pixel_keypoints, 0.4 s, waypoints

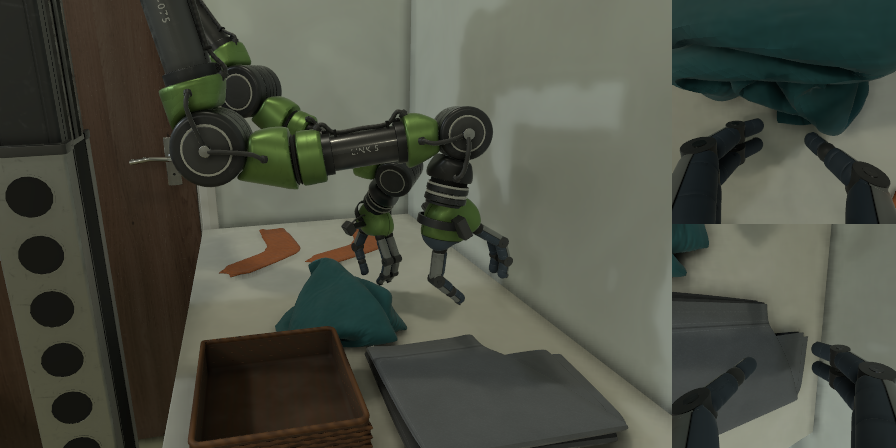R 220 88 779, 47 79 39, 83 -55 12, 59, tips 0 -39 145, 12 38 146, -12 38 146. L 81 102 1053, 2 96 28, -61 -21 77, 44, tips 0 31 145, 12 -30 146, -12 -30 146. Base. Camera 469, -3 -96 -28

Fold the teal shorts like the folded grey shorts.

R609519512617631511658587512t500500500i500500500m500500500 L537511508526584510547599506t500500500i500500500m500500500 B500500500
